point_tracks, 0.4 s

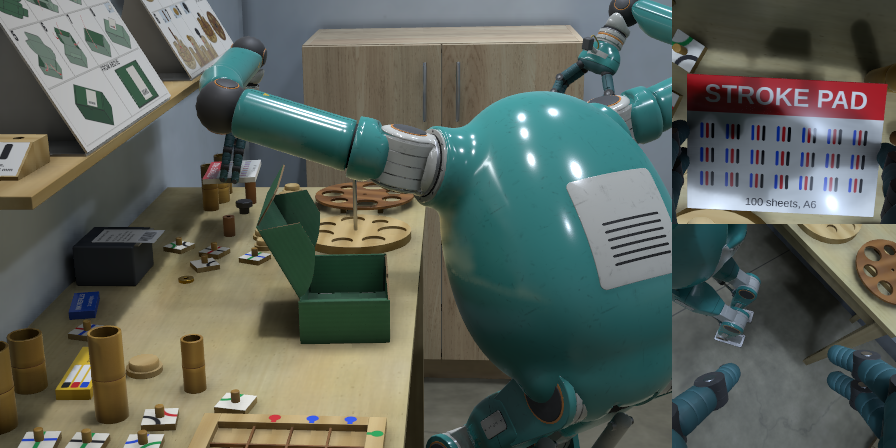R 508 -249 2241, -47 88 -3, -71 -35 61, 69, tips 0 -44 145, 12 42 147, -12 43 147. L -210 -114 2162, -15 95 27, 1 -28 96, 126, tips 0 80 143, 12 -80 144, -12 -80 143. Base. Camera 635, -3 -96 -29
0: (600.4, 56.0, 2.245)
1: (592.5, 111.8, 2.214)
2: (556.9, 99.8, 2.268)
3: (0.000, -0.044, 0.145)
4: (0.012, 0.042, 0.147)
5: (-0.012, 0.043, 0.147)
10: (240.0, 109.7, 2.129)
11: (236.2, 159.3, 2.232)
12: (228.7, 175.4, 2.092)
13: (0.000, 0.080, 0.143)
14: (0.012, -0.080, 0.144)
15: (-0.012, -0.080, 0.143)
base: (0.000, 0.000, 0.000)

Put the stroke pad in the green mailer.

0: (600.5, 56.1, 2.245)
1: (592.6, 111.8, 2.214)
2: (557.0, 99.8, 2.268)
4: (0.012, 0.043, 0.147)
10: (239.9, 95.7, 2.121)
11: (237.5, 146.3, 2.224)
12: (230.0, 161.6, 2.084)
13: (0.000, 0.057, 0.150)
14: (0.012, -0.064, 0.149)
15: (-0.012, -0.062, 0.150)
